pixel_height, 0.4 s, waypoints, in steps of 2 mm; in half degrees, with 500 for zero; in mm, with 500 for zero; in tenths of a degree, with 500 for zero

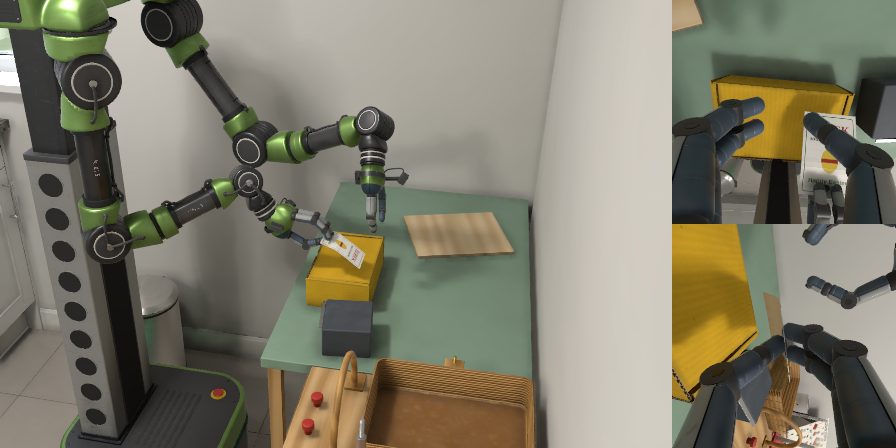R -20 933 1597, 94 28 -20, 27 -96 -5, 0, tips 0 -6 144, 12 7 146, -12 8 145. L 101 912 1640, 8 100 -2, -21 0 -98, 36, tips 0 27 146, 12 -26 146, -12 -26 146. Base. Camera 1905, 0 49 87, 100 -1 0

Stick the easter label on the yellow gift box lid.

R331225483500500500501t500505498i500494498m500495498 L374220497500500500501t500500500i500500500m500500500 B500500500
